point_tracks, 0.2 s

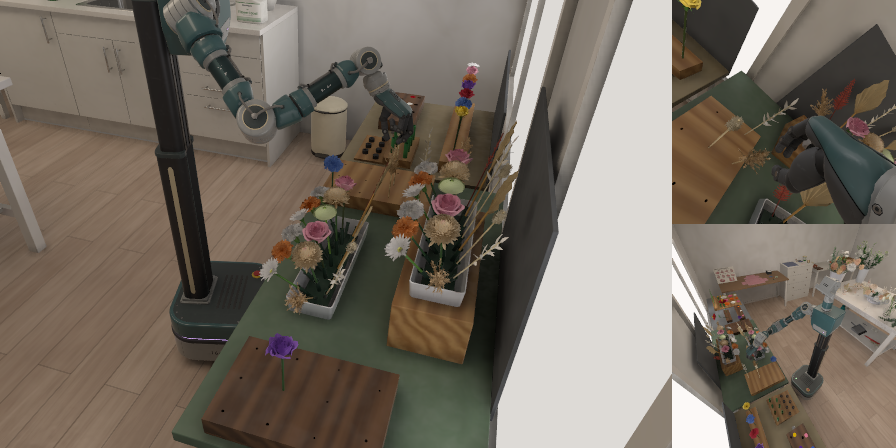R 160 -241 1422, -10 85 51, 97 21 -15, 18, tips 16 30 124, 24 63 125, 6 64 125, -10 40 66, -22 39 60. Base. Camera 893, 3 -81 -59
0: (399.7, 94.1, 1.360)
1: (385.7, 135.1, 1.425)
2: (399.2, 137.6, 1.419)
3: (0.016, 0.030, 0.124)
4: (0.024, 0.063, 0.125)
5: (0.006, 0.064, 0.125)
6: (-0.010, 0.040, 0.066)
7: (-0.022, 0.039, 0.060)
base: (0.000, 0.000, 0.000)

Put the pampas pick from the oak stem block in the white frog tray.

0: (396.4, 96.3, 1.359)
1: (384.7, 136.1, 1.433)
2: (398.1, 138.2, 1.426)
3: (0.015, 0.030, 0.124)
7: (-0.021, 0.039, 0.060)
